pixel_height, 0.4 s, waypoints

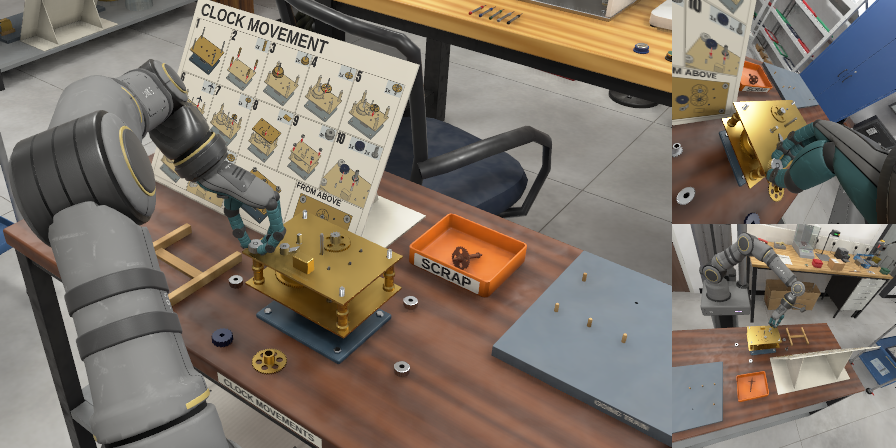R -103 583 800, 0 100 0, 96 0 -28, 10, tips 13 27 104, 21 49 105, 6 50 105. Base. Camera 702, 0 57 82, 100 1 0

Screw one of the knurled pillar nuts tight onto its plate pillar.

R254241119500539500490t500502500i499500500m500499499 B500500500
